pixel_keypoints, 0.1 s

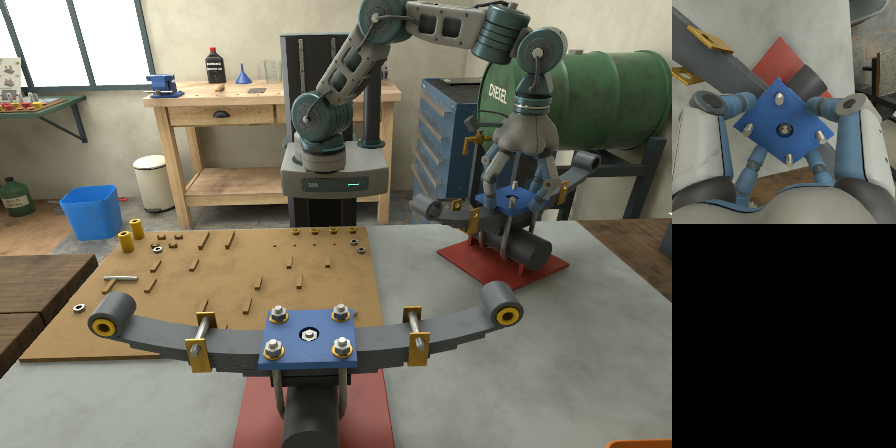R 348 -58 808, 2 88 47, 88 -24 41, 101, tips 0 -60 157, 52 0 157, 0 60 158, -49 0 157. Base. Camera 487, -2 -89 -46

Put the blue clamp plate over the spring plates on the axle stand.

R687364501656463504694446497t500527495i460501487m497459490r538501486 B500500500
